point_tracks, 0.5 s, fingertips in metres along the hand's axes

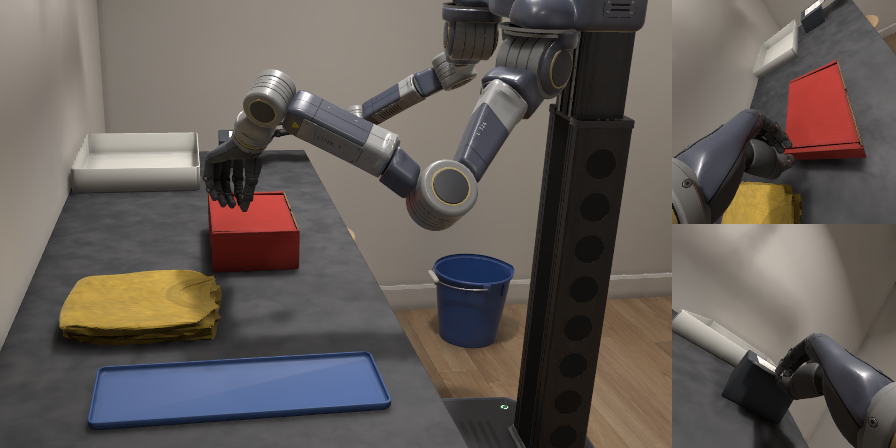R -174 -243 2156, -83 55 7, -54 -76 -36, 0, tips 15 41 124, 21 54 125, 3 55 125, -13 52 122, -28 51 109. L -164 -39 1410, -5 93 37, 57 33 -75, 8, tips 15 -35 124, 21 -58 125, 4 -58 125, -12 -59 122, -28 -61 109. Base. Camera 1355, 3 -94 -33
0: (306.8, 105.2, 2.148)
1: (271.2, 133.8, 2.160)
2: (266.9, 127.7, 2.153)
3 thumb: (0.015, 0.041, 0.124)
4 index: (0.021, 0.054, 0.125)
5 middle: (0.003, 0.055, 0.125)
6 ring: (-0.013, 0.052, 0.122)
7 little: (-0.028, 0.051, 0.109)
10: (240.8, 132.8, 1.366)
11: (244.0, 202.7, 1.400)
12: (236.1, 197.6, 1.421)
13 thumb: (0.015, -0.035, 0.124)
14 index: (0.021, -0.058, 0.125)
15 middle: (0.004, -0.058, 0.125)
16 ring: (-0.012, -0.059, 0.122)
17 little: (-0.028, -0.061, 0.109)
base: (0.000, 0.000, 0.000)

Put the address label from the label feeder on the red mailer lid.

0: (307.5, 92.6, 2.137)
1: (273.8, 123.7, 2.152)
2: (269.0, 117.8, 2.145)
3 thumb: (0.017, 0.055, 0.118)
4 index: (0.020, 0.045, 0.122)
5 middle: (0.004, 0.050, 0.123)
6 ring: (-0.012, 0.048, 0.121)
7 little: (-0.028, 0.052, 0.109)
10: (240.5, 132.8, 1.366)
11: (243.6, 202.7, 1.400)
12: (235.8, 197.6, 1.421)
15 middle: (0.004, -0.059, 0.125)
16 ring: (-0.012, -0.060, 0.122)
